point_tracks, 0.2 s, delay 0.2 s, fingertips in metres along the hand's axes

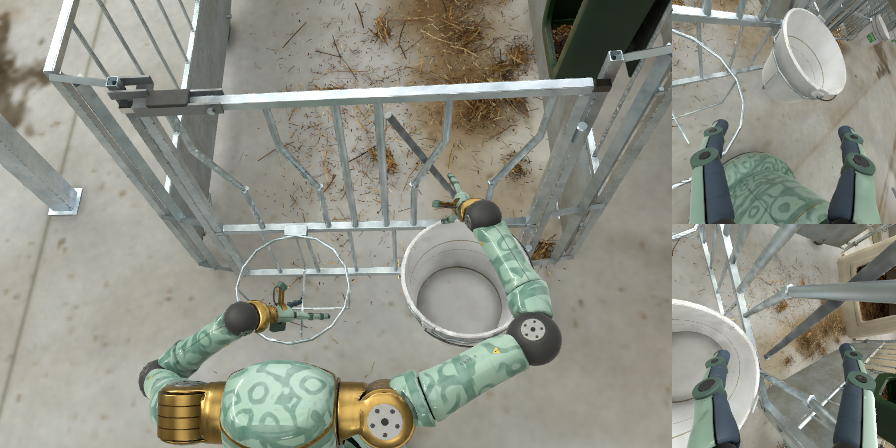R 238 -54 1308, -21 -24 95, 9 -97 -22, 83, tips 0 -50 96, 0 49 97. L -52 181 1303, 77 -2 63, 62 20 -76, 83, tips 0 50 96, 0 -49 97. Camera 1847, -10 -44 -89
0: (470.2, 210.2, 1.194)
1: (443.2, 221.4, 1.319)
2: (449.7, 174.1, 1.296)
3 thumb: (0.000, -0.050, 0.096)
4 index: (0.000, 0.049, 0.097)
10: (262.9, 314.7, 1.227)
11: (325.5, 315.8, 1.264)
12: (296.7, 301.0, 1.342)
13 thumb: (0.000, 0.050, 0.096)
14 index: (0.000, -0.049, 0.097)

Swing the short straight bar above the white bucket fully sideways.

0: (474.8, 222.7, 1.145)
1: (446.3, 233.2, 1.270)
2: (453.1, 184.2, 1.247)
3 thumb: (0.000, -0.049, 0.096)
